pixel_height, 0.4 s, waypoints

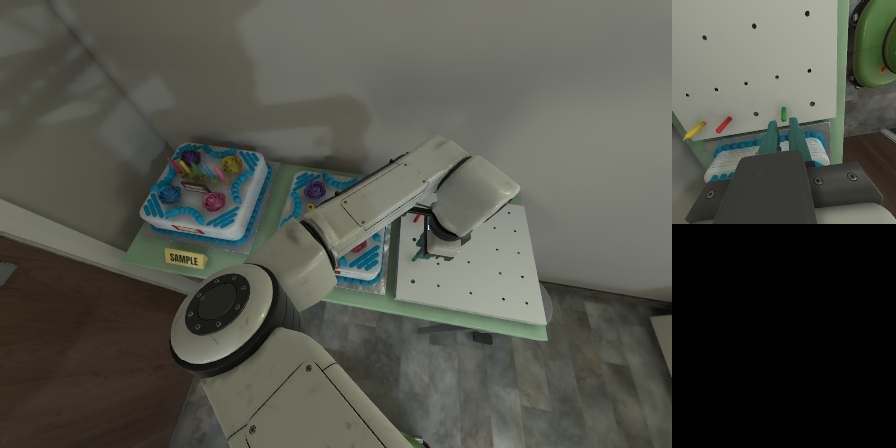R 195 502 183, 0 100 0, -18 0 -98, 16. Base. Head 10 64. Camera 579, 0 90 44, 100 0 0

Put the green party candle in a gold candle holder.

R417254032 B500500500
